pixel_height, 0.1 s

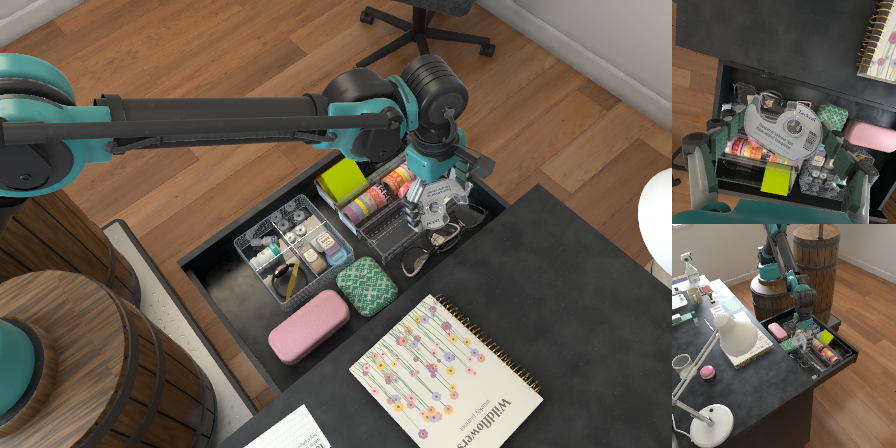R 103 825 485, 10 99 -10, -75 1 -66, 101. Camera 1004, -8 87 48, 100 9 0

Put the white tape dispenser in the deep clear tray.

R413200146516505515495
